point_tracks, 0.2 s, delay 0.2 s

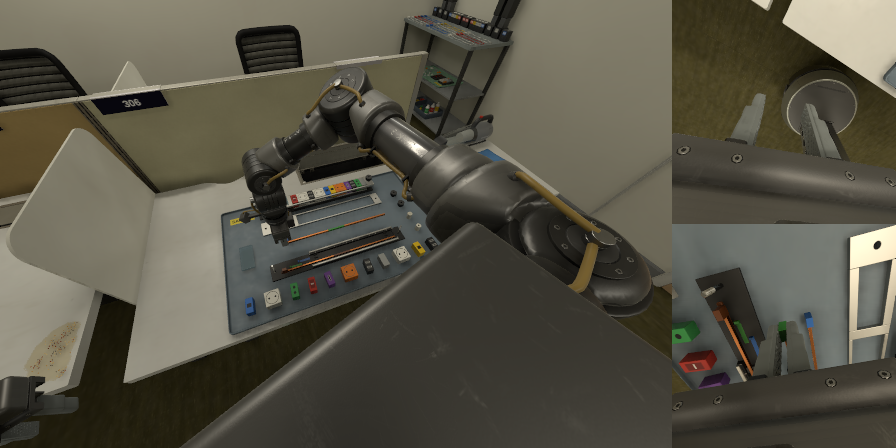R -169 54 730, 0 61 80, -34 -75 57, 8. L -465 313 362, 0 60 80, 81 -47 36, 42. Base. Head -36 53. Camera 685, 0 -60 -80
0: (275.6, 216.6, 0.634)
1: (284.2, 243.2, 0.722)
2: (282.4, 236.4, 0.738)
10: (-55.6, 425.2, 0.267)
11: (71.0, 402.1, 0.373)
12: (22.7, 431.9, 0.351)
base: (0.000, 0.000, 0.000)
head: (-0.631, 0.922)

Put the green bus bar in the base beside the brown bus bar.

0: (281.3, 230.8, 0.606)
1: (289.4, 255.5, 0.696)
2: (287.9, 250.2, 0.707)
10: (-55.8, 425.4, 0.267)
11: (71.0, 402.2, 0.373)
12: (22.7, 432.0, 0.351)
